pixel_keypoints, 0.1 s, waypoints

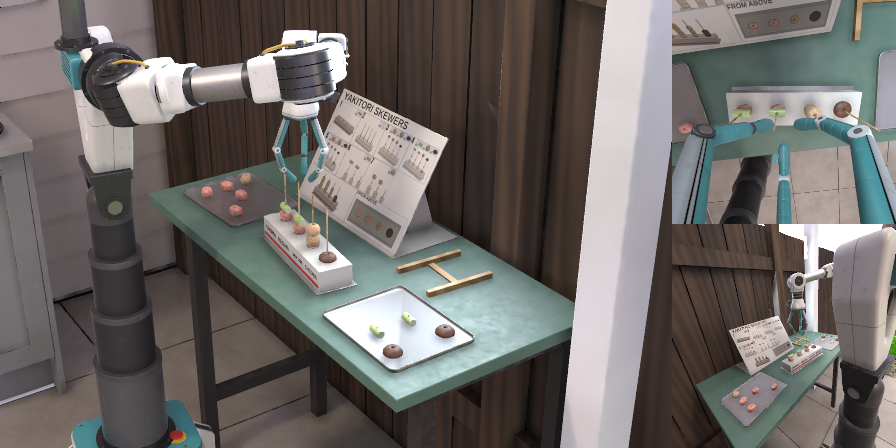R -75 -110 2342, 1 89 45, -7 45 -89, 30, tips 0 -22 200, 19 11 199, -19 11 199. Base. Camera 1156, -1 -89 -45

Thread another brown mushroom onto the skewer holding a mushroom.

R487368452489436457486456448t500490500i509505500m491505500 B500500500
